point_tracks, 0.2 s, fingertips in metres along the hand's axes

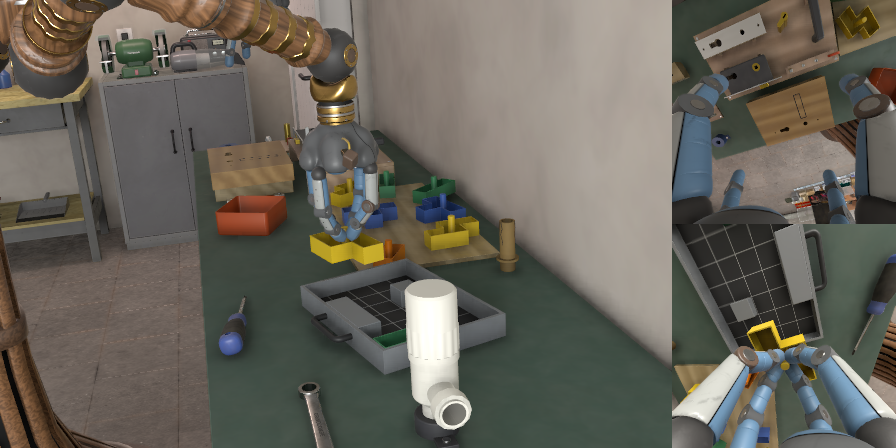R 16 8 1331, 8 94 32, -81 -12 58, 7, tips 0 -12 178, 14 0 178, 0 15 178, -13 0 178. L -172 -427 2048, 8 95 31, 58 21 -78, 195, tips 0 110 179, 110 0 179, 0 -110 179, -110 0 179. Base. Camera 551, -8 -95 -31
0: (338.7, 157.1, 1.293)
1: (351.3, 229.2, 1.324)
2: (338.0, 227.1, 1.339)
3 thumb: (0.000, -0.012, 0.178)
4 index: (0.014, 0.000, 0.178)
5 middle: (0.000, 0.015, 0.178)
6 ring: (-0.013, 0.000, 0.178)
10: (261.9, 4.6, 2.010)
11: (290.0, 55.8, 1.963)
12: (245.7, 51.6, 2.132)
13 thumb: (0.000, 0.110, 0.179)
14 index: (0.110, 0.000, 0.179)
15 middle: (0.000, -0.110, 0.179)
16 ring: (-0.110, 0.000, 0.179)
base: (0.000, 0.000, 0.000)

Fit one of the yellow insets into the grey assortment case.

0: (333.6, 167.3, 1.263)
1: (344.8, 240.8, 1.294)
2: (335.0, 239.0, 1.306)
3 thumb: (0.000, 0.008, 0.166)
4 index: (-0.012, 0.000, 0.160)
5 middle: (0.000, -0.014, 0.160)
6 ring: (0.015, 0.000, 0.159)
10: (261.9, 4.7, 2.010)
11: (290.1, 55.9, 1.964)
12: (245.8, 51.6, 2.133)
